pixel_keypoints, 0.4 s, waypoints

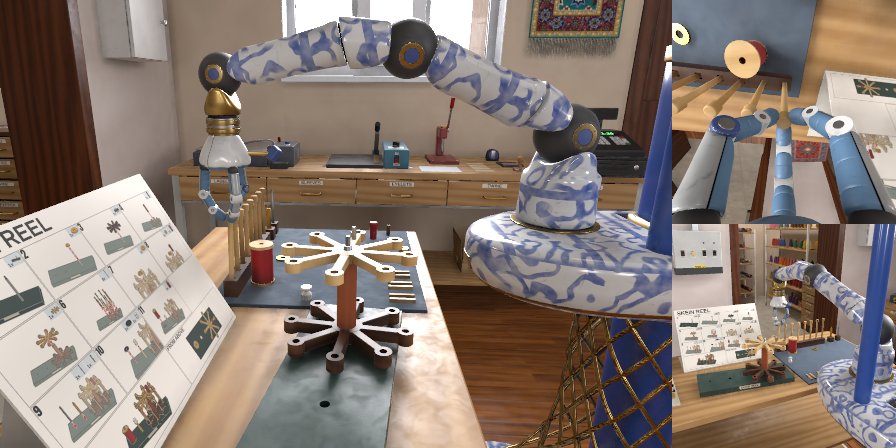R -204 -19 883, -1 96 29, -46 25 -85, 10, tips 0 -15 146, 13 7 146, -9 5 146. Base. Camera 405, 0 -96 -28

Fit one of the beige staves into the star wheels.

R392327449398428446391430455t500508496i489493494m511494493 B500500500
